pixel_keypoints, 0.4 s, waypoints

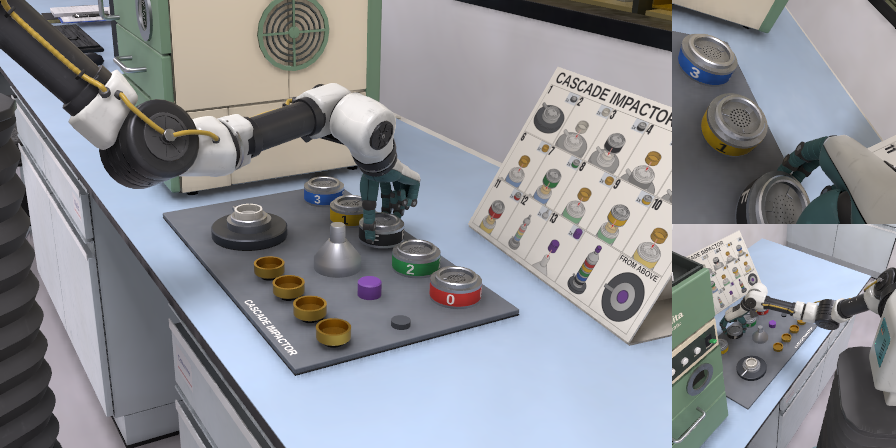R 72 1 1383, 0 92 39, 44 -35 82, 64, tips 16 7 125, 24 86 125, 6 87 125, -10 40 61, -21 40 55. Base. Camera 581, 0 -92 -39

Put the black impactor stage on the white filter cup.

R519344488508465493527443485t500525497i499487499m500486498r500501496l500501497 B500500500
